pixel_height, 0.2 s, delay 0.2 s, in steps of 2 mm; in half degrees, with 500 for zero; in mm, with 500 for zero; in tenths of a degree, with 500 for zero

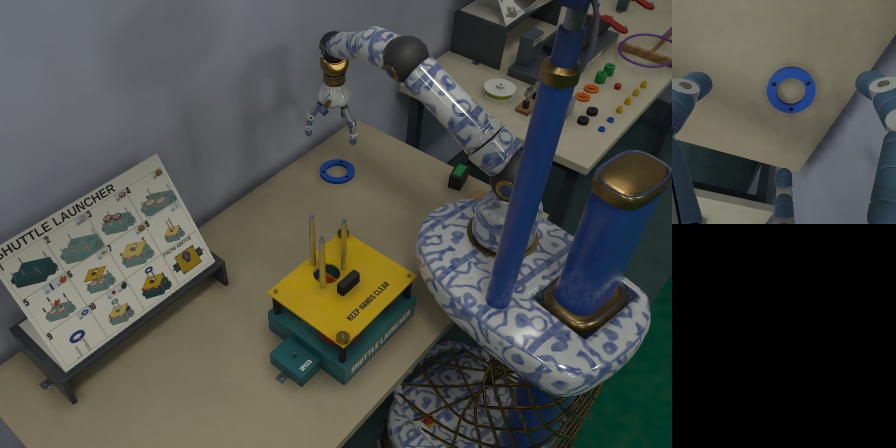R -3 1073 1477, 1 100 -1, -65 1 76, 132, tips 0 -74 146, 64 36 147, -64 37 146. Base. Camera 2022, 0 70 71, 100 0 0

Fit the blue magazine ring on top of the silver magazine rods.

R336148422500506501501t500499500i500500500m500500500 B500500500
